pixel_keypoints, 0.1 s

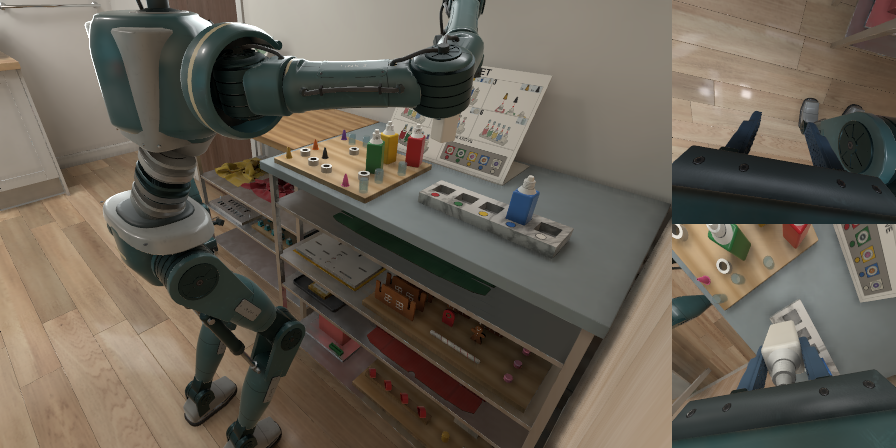R 245 -247 838, -2 85 52, 90 -22 38, 42. L -462 142 1363, -2 86 52, 71 38 -60, 61. Base. Camera 1309, 1 -85 -53

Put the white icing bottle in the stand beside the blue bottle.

R643246456621340459640335460 L366516500
